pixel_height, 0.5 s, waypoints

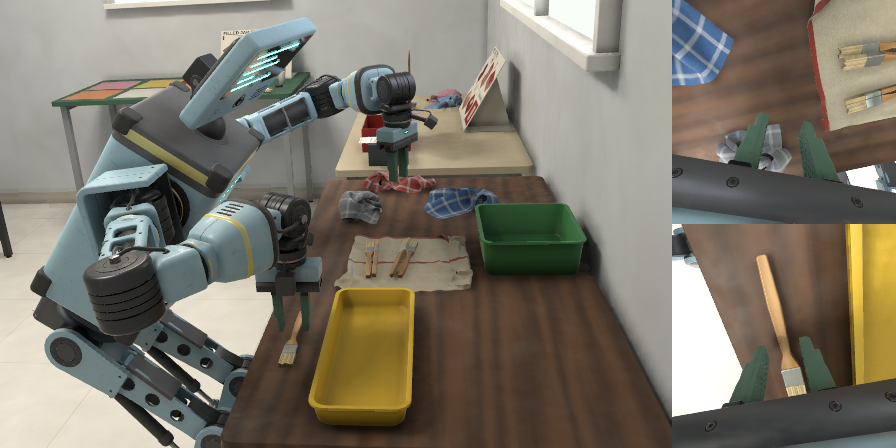R -112 613 1129, 0 100 0, 99 0 -11, 34. L 122 505 1648, 0 100 1, -60 1 -80, 34. Base. Camera 645, -2 35 93, 100 6 0

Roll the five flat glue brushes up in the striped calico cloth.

R293333011500501499500 L398173141 B500500500
